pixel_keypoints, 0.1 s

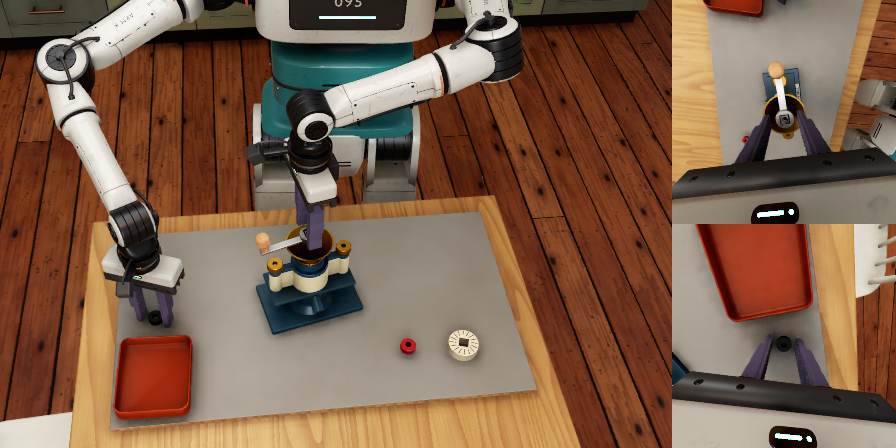R -335 170 1473, -3 66 75, -97 -21 14, 40. L -46 10 1370, -3 66 75, -34 -71 61, 47. Base. Camera 1254, 3 -66 -75

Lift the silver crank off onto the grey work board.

R310574498335638498304627498 L474438503470501494476518512 B500500500
